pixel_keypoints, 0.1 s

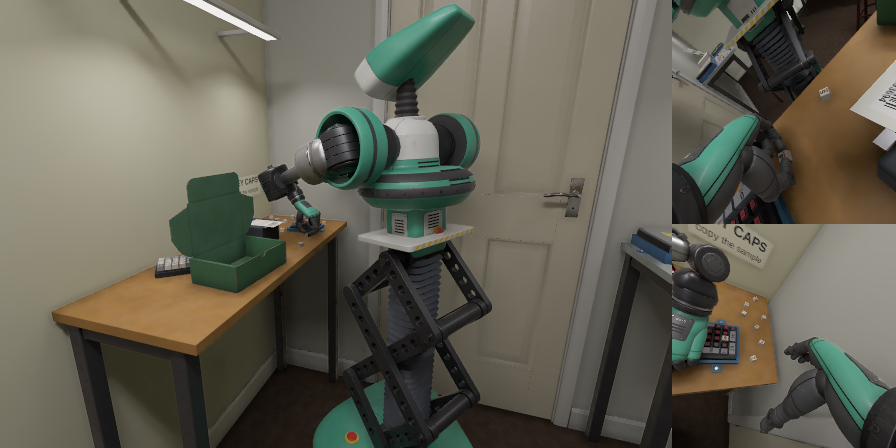R 35 -161 1417, 0 97 26, -62 -20 76, 96, tips 15 -12 123, 21 106 124, 4 106 125, -13 107 122, -28 104 102. L -109 44 1342, 0 97 26, -83 -14 53, 4, tips 18 -32 106, 18 -59 108, 7 -43 73, -10 -40 65, -21 -39 59. Base. Camera 392, 0 -97 -26

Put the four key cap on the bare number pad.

R507396500 L470470500470514498473516502t500495497i501506497m500500497r500500497l501500497
